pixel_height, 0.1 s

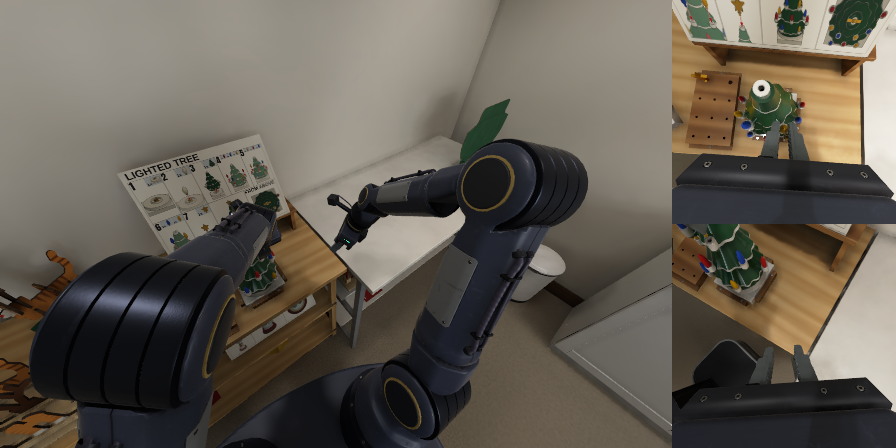R 1 557 462, -43 89 14, 32 0 95, 28. L -224 533 418, -27 89 37, 81 0 59, 12. Base. Camera 741, 0 71 70, 100 0 0

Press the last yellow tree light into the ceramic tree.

R335243184500500500500 L257250207500500500489 B500500500
